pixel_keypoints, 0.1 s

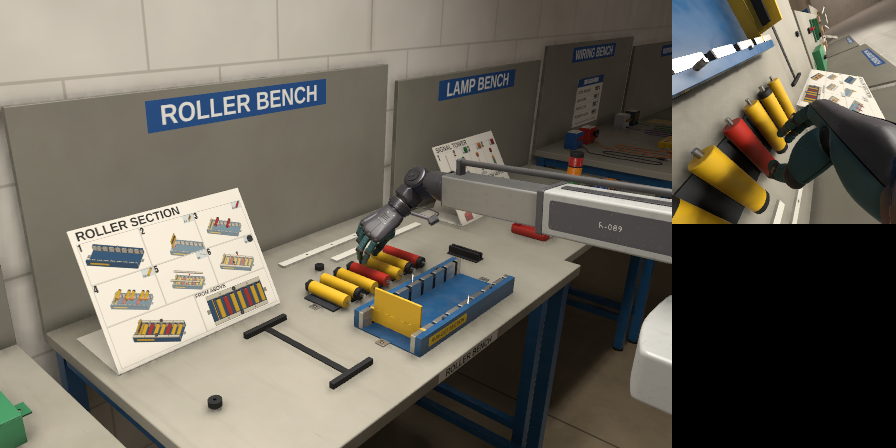R 87 81 1558, -32 74 59, -67 26 -70, 37, tips 15 22 122, 24 73 123, 7 73 123, -8 31 78, -18 32 70. Base. Camera 704, 1 -94 -35

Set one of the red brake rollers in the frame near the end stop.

R549496501539542501525551501t500499500i500499500r500500499l500500501 B500500500
